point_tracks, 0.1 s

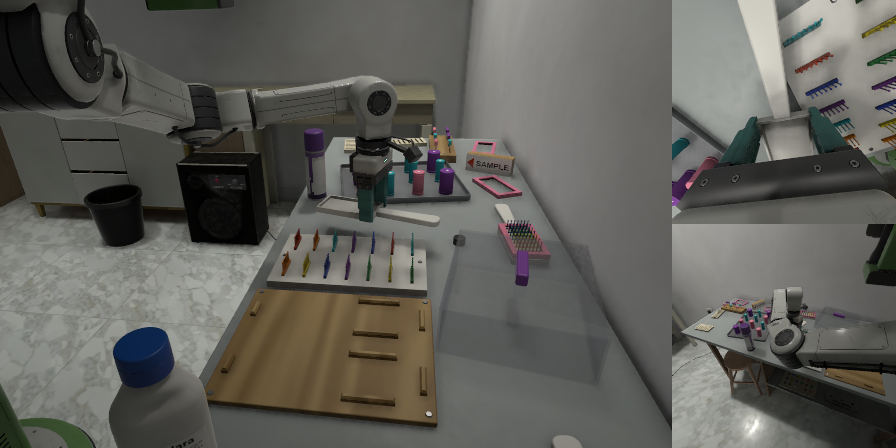R 78 -33 948, 4 89 45, -43 42 -80, 67. Base. Camera 1314, -3 -89 -45
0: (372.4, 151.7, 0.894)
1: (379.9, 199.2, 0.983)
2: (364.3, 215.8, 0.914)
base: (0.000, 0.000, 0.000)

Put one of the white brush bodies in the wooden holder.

0: (369.9, 155.9, 0.866)
1: (382.6, 206.5, 0.946)
2: (356.6, 219.8, 0.894)
